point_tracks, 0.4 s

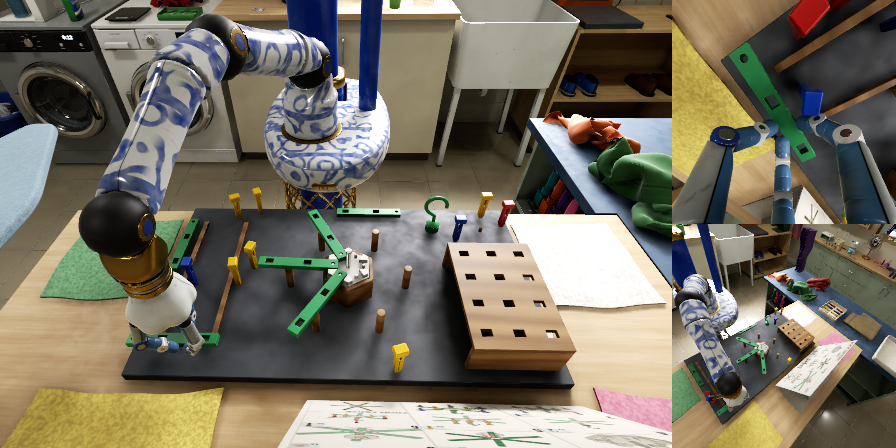R -239 184 600, 2 73 68, 88 -33 34, 19, tips 0 -16 146, 22 12 147, -11 4 146. Base. Camera 614, -1 -73 -69
0: (156.9, 294.3, 0.518)
1: (169.6, 345.9, 0.593)
2: (195.0, 335.0, 0.606)
3: (0.000, -0.016, 0.146)
4: (0.022, 0.012, 0.147)
5: (-0.011, 0.004, 0.146)
base: (0.000, 0.000, 0.000)

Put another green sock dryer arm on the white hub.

0: (186.3, 252.4, 0.506)
1: (200.7, 309.0, 0.584)
2: (215.9, 300.9, 0.594)
4: (0.015, 0.009, 0.145)
5: (-0.005, 0.003, 0.143)
